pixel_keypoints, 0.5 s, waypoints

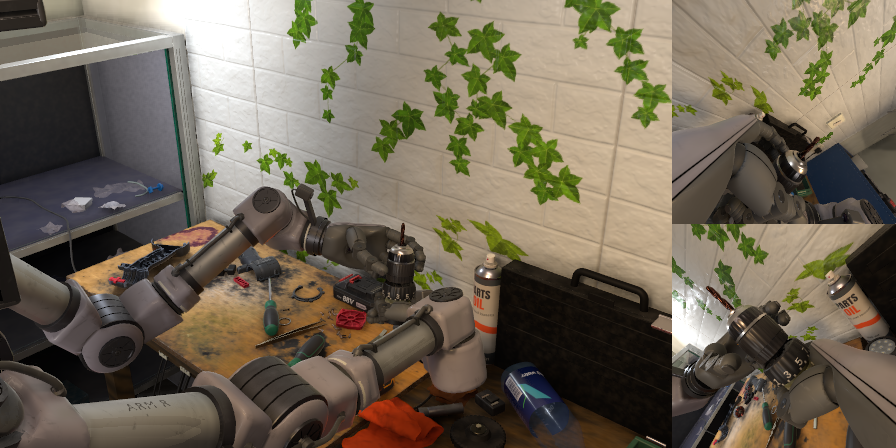R 53 130 1147, -84 -6 55, 54 -23 81, 1, tips 28 59 105, 26 108 122, 5 44 111, -11 54 122, -40 102 103. L 97 61 1104, 53 46 -71, -84 14 -53, 56, tips 15 -12 125, 24 -82 125, 5 -82 125, -11 -40 66, -27 -38 59. Base. Camera 1462, -3 -90 -43

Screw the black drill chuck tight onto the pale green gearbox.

R600634500530623502536617498t500513488i500500500m500496498r500500500l500499501 L539445449543557496584545498t500500500i500499500m500500500r500500500l500500500
